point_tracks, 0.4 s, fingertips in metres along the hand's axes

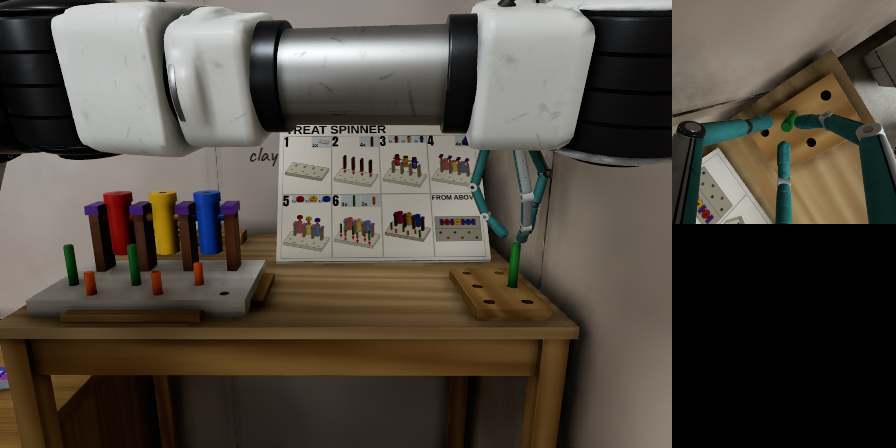R 278 11 685, 20 93 32, -88 31 -35, 27, tips 0 -21 199, 17 10 199, -17 10 200. Camera 287, -1 -97 -24
0: (510.6, 153.4, 0.646)
1: (527.4, 225.1, 0.693)
2: (504.5, 234.8, 0.676)
3 thumb: (0.000, -0.021, 0.199)
4 index: (0.017, 0.010, 0.199)
5 middle: (-0.017, 0.010, 0.200)

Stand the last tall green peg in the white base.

0: (508.8, 175.2, 0.654)
1: (525.7, 244.5, 0.701)
2: (502.8, 254.6, 0.684)
4 index: (0.017, 0.009, 0.199)
